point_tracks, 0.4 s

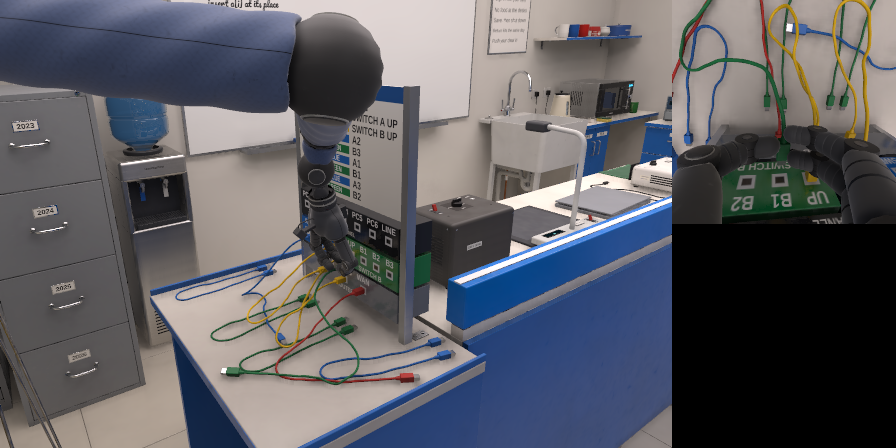R 4 103 1178, 17 82 54, -56 -37 74, 6, tips 0 -16 159, 15 9 161, -15 15 160. Base. Camera 1464, -2 -94 -34
0: (327.6, 225.1, 1.113)
1: (339.7, 269.4, 1.168)
2: (333.6, 264.6, 1.187)
3: (0.000, -0.016, 0.159)
4: (0.015, 0.009, 0.161)
5: (-0.015, 0.015, 0.160)
base: (0.000, 0.000, 0.000)

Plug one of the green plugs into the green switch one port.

0: (331.6, 225.1, 1.119)
1: (343.1, 268.5, 1.177)
2: (338.3, 264.8, 1.191)
3: (0.000, -0.001, 0.150)
4: (0.015, -0.004, 0.153)
5: (-0.015, 0.003, 0.154)
